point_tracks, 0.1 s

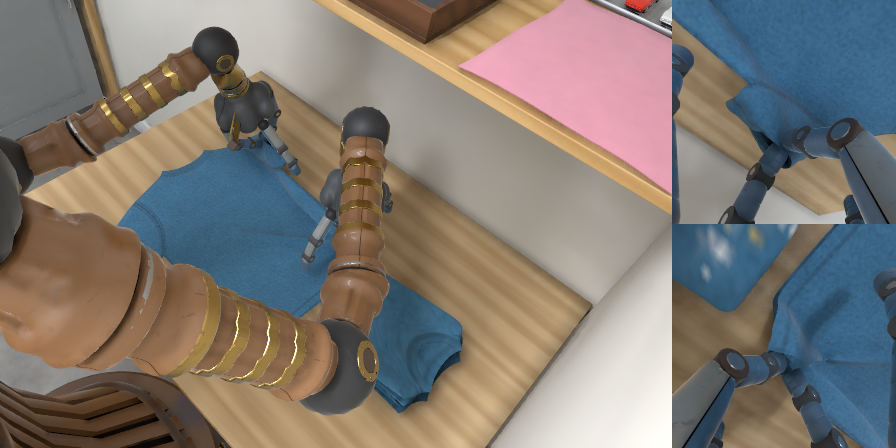R 25 21 1122, -8 61 78, -67 -62 41, 0, tips 0 -9 178, 115 0 177, 0 10 178, -115 0 177. L -165 -190 1225, 18 42 89, -73 66 -17, 0, tips 0 11 175, 116 0 177, 0 -9 174, -115 0 177. Base. Camera 1756, 8 -62 -78
0: (353.6, 194.9, 1.028)
1: (350.7, 236.3, 1.118)
2: (344.0, 230.2, 1.126)
3: (0.000, -0.009, 0.178)
4: (0.115, 0.000, 0.177)
5: (0.000, 0.010, 0.178)
6: (-0.115, 0.000, 0.177)
10: (244.2, 105.6, 1.118)
11: (258.0, 141.3, 1.223)
12: (264.9, 135.5, 1.227)
13: (0.000, 0.011, 0.175)
14: (0.116, 0.000, 0.177)
15: (0.000, -0.009, 0.174)
16: (-0.115, 0.000, 0.177)
base: (0.000, 0.000, 0.000)

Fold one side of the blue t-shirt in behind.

0: (351.7, 195.9, 1.024)
1: (348.8, 237.3, 1.114)
2: (342.2, 231.2, 1.123)
3: (0.000, -0.001, 0.173)
5: (0.000, -0.003, 0.171)
10: (238.3, 109.0, 1.110)
11: (254.0, 143.1, 1.217)
12: (260.7, 137.0, 1.220)
13: (0.000, 0.009, 0.174)
15: (0.000, -0.005, 0.172)
16: (-0.116, 0.000, 0.177)
